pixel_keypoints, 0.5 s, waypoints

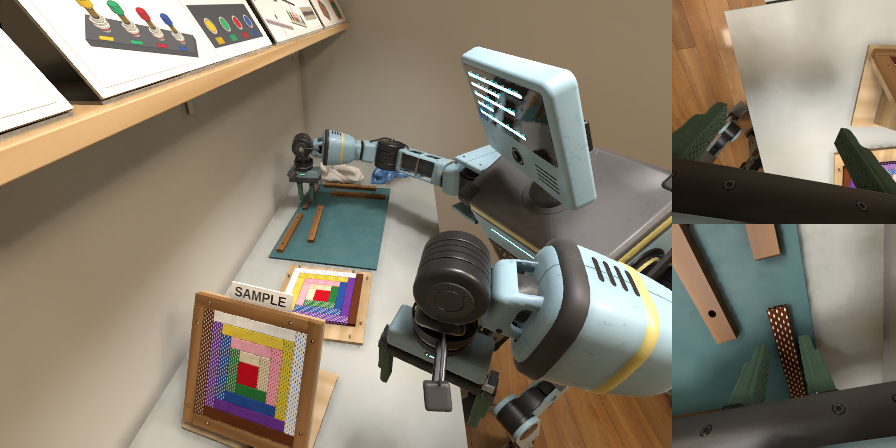R -111 -102 1299, 4 84 55, -98 -8 19, 31. L 124 225 453, 3 83 55, -86 -26 44, 110. Base. Camera 666, -3 -84 -55

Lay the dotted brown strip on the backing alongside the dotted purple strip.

R468422507477465507464463507 L603661499 B500500500
